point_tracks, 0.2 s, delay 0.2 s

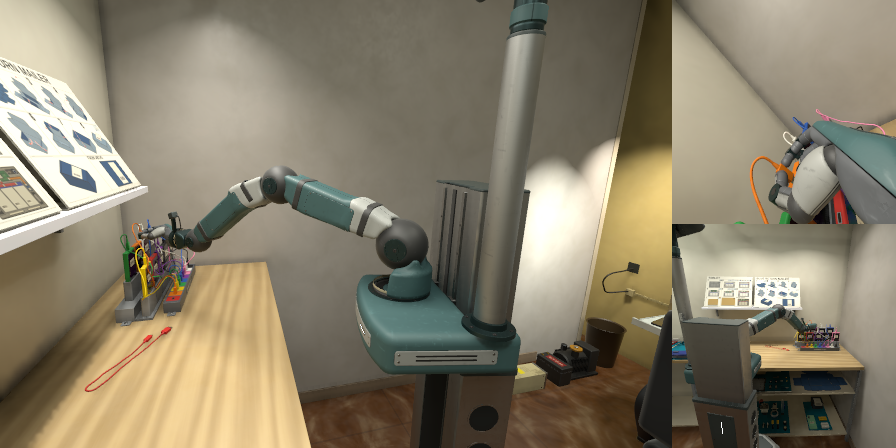R -646 33 1076, -98 11 -18, -20 -22 96, 1, tips 18 35 106, 19 58 108, 6 45 63. Base. Camera 501, 3 -98 -20
0: (176.7, 229.0, 1.097)
1: (136.5, 234.0, 1.065)
2: (138.9, 232.4, 1.086)
3: (0.018, 0.035, 0.106)
4: (0.019, 0.058, 0.108)
5: (0.006, 0.045, 0.063)
base: (0.000, 0.000, 0.000)

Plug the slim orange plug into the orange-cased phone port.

0: (197.0, 225.8, 1.104)
1: (158.3, 230.6, 1.079)
2: (160.5, 229.2, 1.098)
3: (0.019, 0.040, 0.104)
4: (0.020, 0.053, 0.105)
5: (0.006, 0.045, 0.062)
